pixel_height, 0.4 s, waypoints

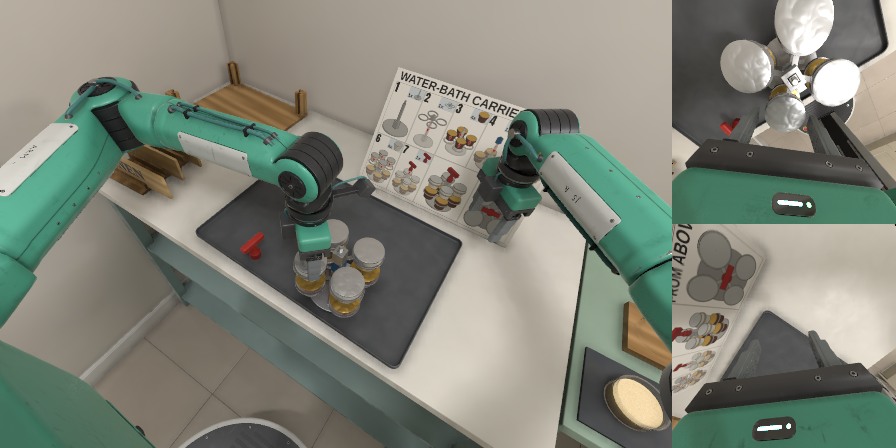R 329 483 416, 0 100 0, 21 0 -98, 71. L -20 489 322, 0 100 0, 21 0 -98, 71. Base. Camera 628, 4 77 63, 100 -6 0

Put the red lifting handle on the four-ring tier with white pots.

R484220145 L273230149500457500465 B500500500
